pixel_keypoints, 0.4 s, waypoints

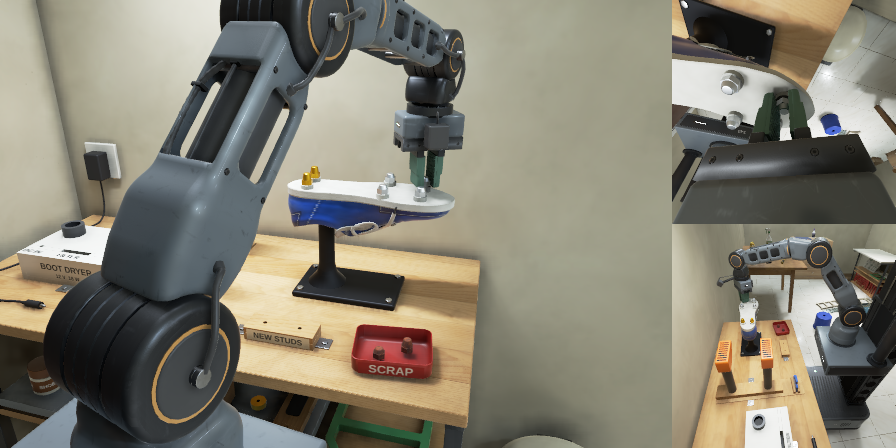R 142 -74 826, 0 92 38, 99 -7 16, 15. Base. Camera 1203, -1 -92 -39

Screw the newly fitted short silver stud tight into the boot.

R592314499573429498601426501 B500500500
